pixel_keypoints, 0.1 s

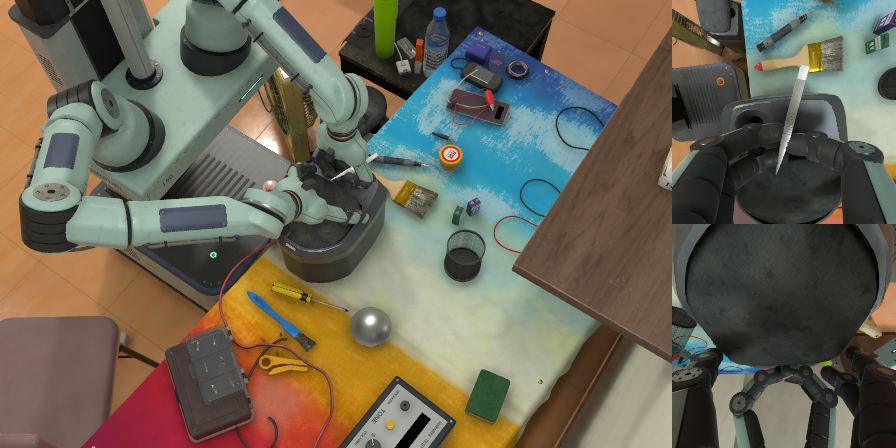R -14 -66 1704, 42 -17 89, -77 -58 25, 145, tips 0 -92 176, 15 91 178, -15 62 178. L 18 -100 1732, 3 47 88, 79 53 -31, 0, tips 0 11 158, 15 -7 159, -15 -6 160. Camera 2341, -4 -46 -89

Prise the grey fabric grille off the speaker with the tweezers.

R466467503522485502463421502t500499500i500500500m500499500 L506382499512433499503423500t500491494i500508497m500504497
